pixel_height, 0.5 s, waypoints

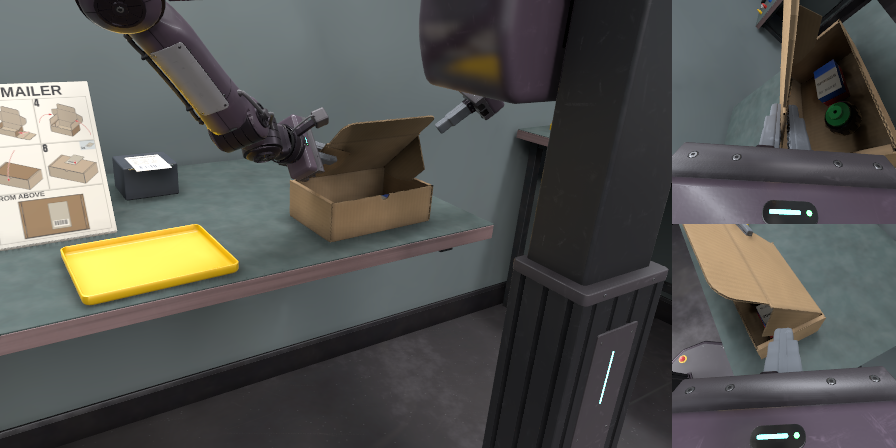R 236 250 1199, -76 65 -5, -14 -10 99, 0. L -1 298 1098, 56 33 76, 33 75 -57, 7. Base. Camera 447, 2 37 93, 100 -4 0

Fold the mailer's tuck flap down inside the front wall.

R425107239507457505500 L328155149500500499493 B500500500
